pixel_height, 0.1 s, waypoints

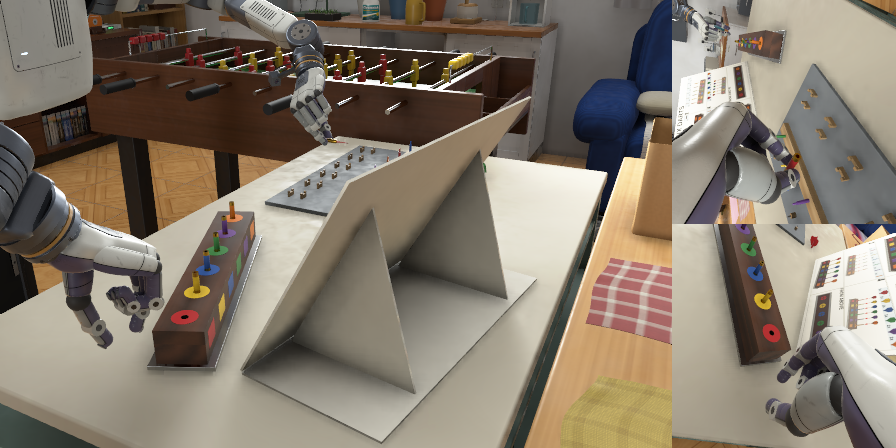R -222 355 559, 0 100 1, 67 -1 74, 10, tips 15 29 124, 15 64 125, 6 43 74, -10 40 66, -22 39 60. L -24 351 1259, 51 83 -25, 44 0 90, 0, tips 15 -37 125, 16 -55 126, 7 -44 66, -10 -41 59, -22 -40 54. Base. Camera 448, 0 40 92, 100 0 0

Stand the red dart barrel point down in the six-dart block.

R120326093500500500499t500500500i500500500m500500499r500500500l500500500 L307128145511479531501t501493498i501508498m500500500r500501501l500500500 B500500500
